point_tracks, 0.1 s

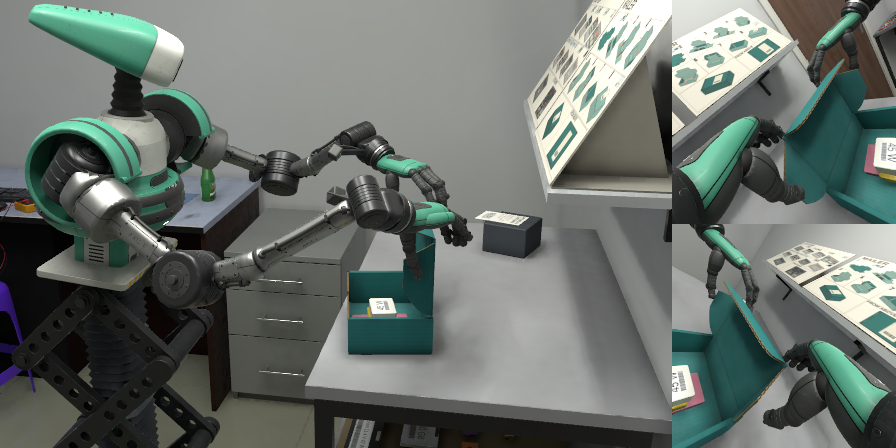R 168 52 1289, 32 78 54, 66 -60 46, 78, tips 15 0 124, 21 94 126, 4 93 125, -12 94 122, -28 95 107. L 166 -23 1524, 31 95 -2, -65 23 73, 78, tips 15 0 124, 21 -93 126, 4 -94 126, -12 -94 122, -28 -95 107. Base. Camera 636, -1 -95 -30
0: (414.7, 198.0, 1.224)
1: (415.9, 271.5, 1.266)
2: (450.3, 236.3, 1.311)
3: (0.015, 0.000, 0.124)
4: (0.021, 0.094, 0.126)
5: (0.004, 0.093, 0.125)
6: (-0.012, 0.094, 0.122)
7: (-0.028, 0.095, 0.107)
10: (398.1, 155.3, 1.527)
11: (399.7, 217.1, 1.560)
12: (434.9, 205.5, 1.489)
13: (0.015, 0.000, 0.124)
14: (0.021, -0.093, 0.126)
15: (0.004, -0.094, 0.126)
16: (-0.012, -0.094, 0.122)
17: (-0.028, -0.095, 0.107)
base: (0.000, 0.000, 0.000)

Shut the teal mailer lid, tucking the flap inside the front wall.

0: (410.9, 196.7, 1.240)
1: (412.0, 269.3, 1.283)
2: (443.6, 233.8, 1.332)
7: (-0.028, 0.096, 0.107)
10: (396.9, 157.9, 1.510)
11: (398.4, 220.4, 1.543)
12: (433.2, 209.0, 1.471)
13: (0.015, -0.001, 0.125)
14: (0.021, -0.093, 0.125)
